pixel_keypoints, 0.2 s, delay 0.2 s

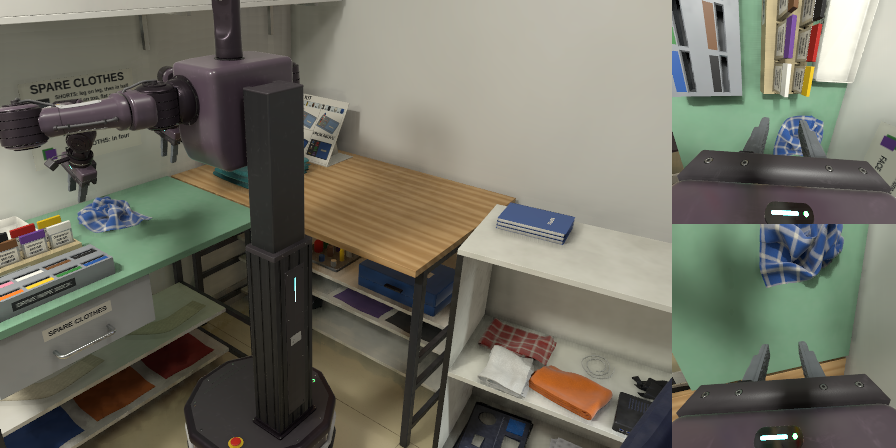R -588 -239 1965, -21 81 56, -76 -49 43, 41. L -767 -93 1655, -35 69 63, -70 -64 32, 42. Base. Camera 1661, 2 -90 -43

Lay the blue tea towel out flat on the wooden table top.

R330363501335415500324405500 L244406501236442501248462501 B500500500
